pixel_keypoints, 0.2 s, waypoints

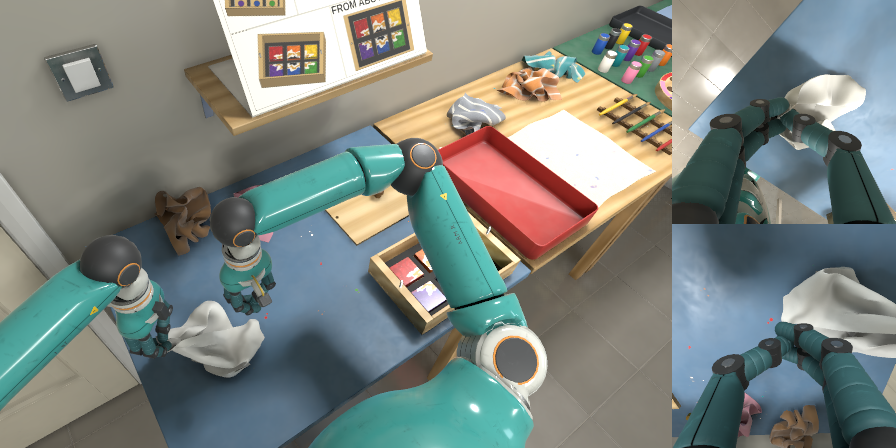R -153 145 833, -3 63 78, -83 42 -37, 0, tips 0 1 143, 12 0 146, -12 1 143. L -300 198 768, -3 63 77, 20 -76 62, 0, tips 0 5 145, 12 -4 146, -12 -4 147. Base. Camera 862, 3 -63 -78

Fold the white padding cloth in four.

R409560499424609500411618498t500504498i500496497m500501500 L303619499329660501322680497t500478486i500517491m500517491
